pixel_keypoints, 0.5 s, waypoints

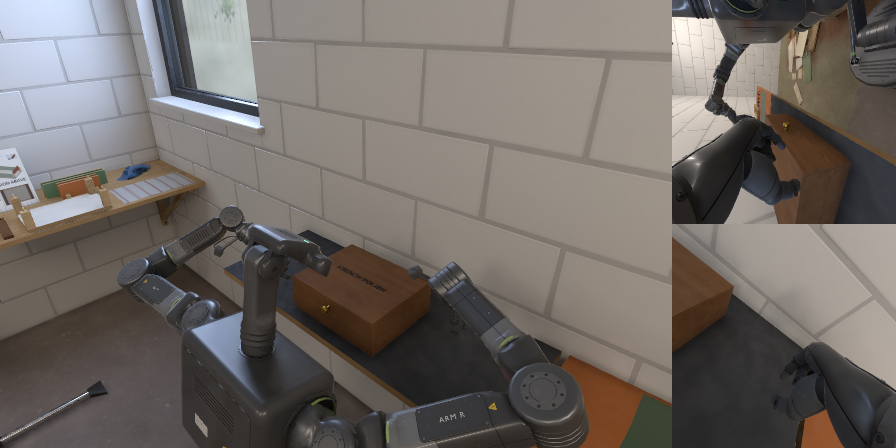R 305 256 1035, 3 89 46, 71 -34 61, 13, tips 15 27 125, 15 66 126, 6 43 74, -10 40 66, -22 39 59. L -153 142 1290, 64 53 55, -38 -41 83, 32, tips 15 -15 124, 15 -79 125, 6 -44 74, -10 -40 66, -22 -39 59. Base. Camera 861, -3 -89 -46

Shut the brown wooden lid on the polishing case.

done
